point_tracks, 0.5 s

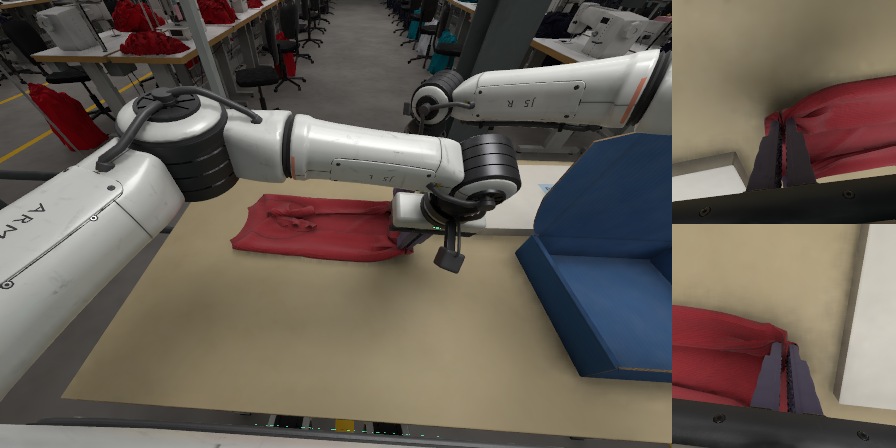R 151 -47 573, -1 55 84, 100 5 -3, 8. L 145 38 495, -4 36 93, -100 -8 -1, 6. Base. Head 3 49. Camera 1260, 0 -66 -75
0: (411.4, 166.3, 0.472)
1: (392.0, 203.1, 0.573)
2: (403.5, 203.7, 0.572)
10: (427.8, 219.5, 0.383)
11: (398.1, 240.6, 0.495)
12: (410.6, 241.6, 0.495)
base: (0.000, 0.000, 0.000)
head: (0.050, 0.850)

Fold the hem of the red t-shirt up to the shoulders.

0: (406.5, 148.9, 0.444)
1: (386.9, 190.4, 0.545)
2: (398.3, 191.1, 0.545)
10: (418.6, 201.0, 0.355)
11: (392.0, 227.9, 0.467)
12: (404.6, 228.6, 0.467)
head: (0.052, 0.850)
